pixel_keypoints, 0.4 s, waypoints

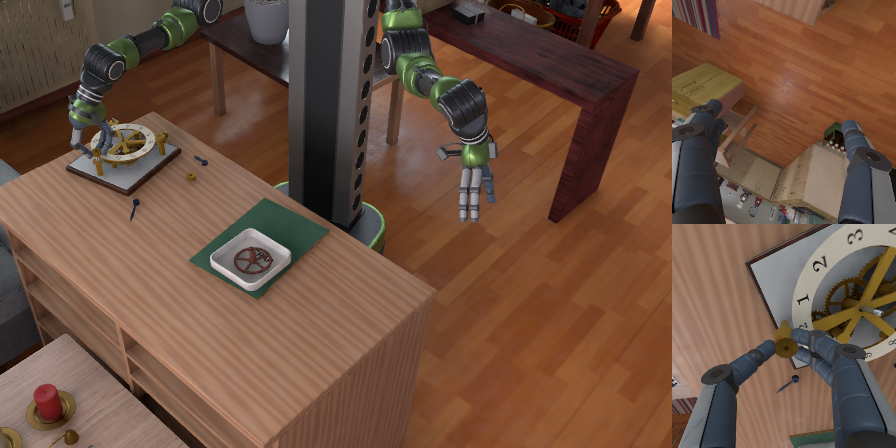R -614 -188 1926, -4 74 67, 70 -45 55, 16, tips 0 -16 145, 12 16 147, -12 18 147. L 303 -39 1585, 11 96 25, 47 -28 84, 126, tips 0 75 145, 12 -74 147, -12 -74 147. Base. Camera 2073, 4 -74 -67

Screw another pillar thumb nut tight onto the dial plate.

R253336504257397506264391502t500509497i500493498m500492497 L639387500653458500631485500 B500500500
